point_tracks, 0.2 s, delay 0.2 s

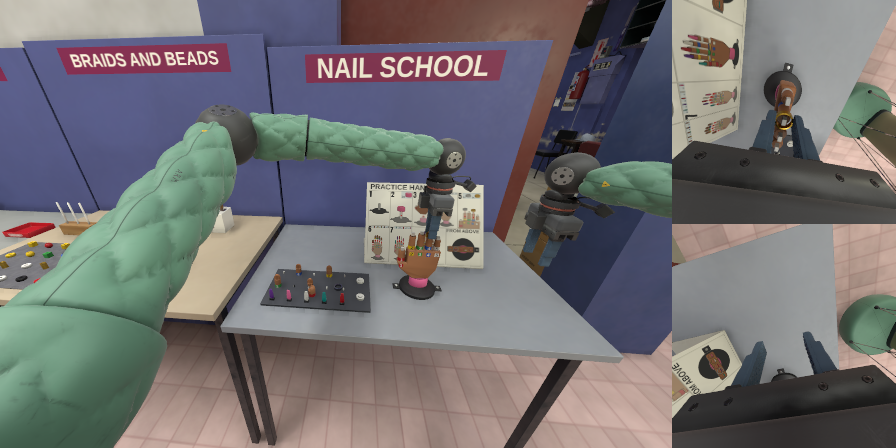R 513 78 615, 0 90 44, -11 44 -89, 53. L 269 23 681, 0 90 43, -9 43 -90, 23. Camera 521, 0 -90 -44
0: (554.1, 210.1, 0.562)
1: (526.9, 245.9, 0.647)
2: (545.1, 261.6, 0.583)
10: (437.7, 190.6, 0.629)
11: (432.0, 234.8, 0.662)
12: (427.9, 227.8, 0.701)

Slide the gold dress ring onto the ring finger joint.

0: (553.9, 210.1, 0.562)
1: (526.8, 245.9, 0.648)
2: (545.0, 261.5, 0.583)
10: (437.5, 192.2, 0.632)
11: (430.7, 234.2, 0.675)
12: (428.8, 230.9, 0.693)
